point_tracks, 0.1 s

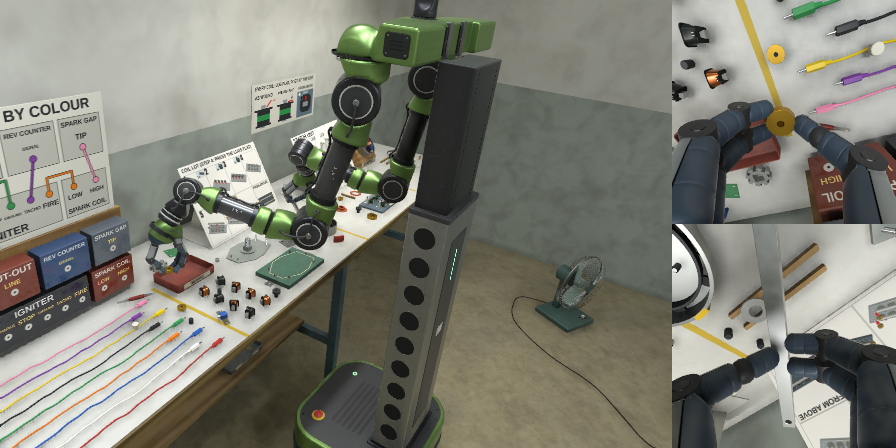R -166 -86 1935, -45 72 53, -80 -6 -59, 5, tips 0 -12 129, 12 9 129, -12 9 131. L -475 124 1435, -9 89 45, -80 20 -56, 16, tips 0 16 144, 12 -18 146, -12 -16 146. Base. Camera 914, 9 -89 -45
0: (304.8, 176.5, 1.871)
1: (294.4, 200.8, 1.943)
2: (288.9, 200.2, 1.928)
3: (0.000, -0.012, 0.129)
4: (0.012, 0.009, 0.129)
5: (-0.012, 0.009, 0.131)
10: (164.5, 229.4, 1.382)
11: (160.7, 268.5, 1.425)
12: (173.4, 265.3, 1.445)
13: (0.000, 0.016, 0.144)
14: (0.012, -0.018, 0.146)
15: (-0.012, -0.016, 0.146)
base: (0.000, 0.000, 0.000)

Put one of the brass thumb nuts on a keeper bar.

0: (305.0, 177.6, 1.843)
1: (297.1, 203.4, 1.914)
2: (293.2, 204.3, 1.900)
3: (0.000, -0.001, 0.121)
4: (0.012, 0.001, 0.125)
5: (-0.012, 0.001, 0.127)
10: (164.5, 229.3, 1.382)
11: (163.4, 267.8, 1.429)
12: (170.9, 265.9, 1.441)
13: (0.000, 0.006, 0.140)
14: (0.012, -0.009, 0.143)
15: (-0.012, -0.008, 0.143)
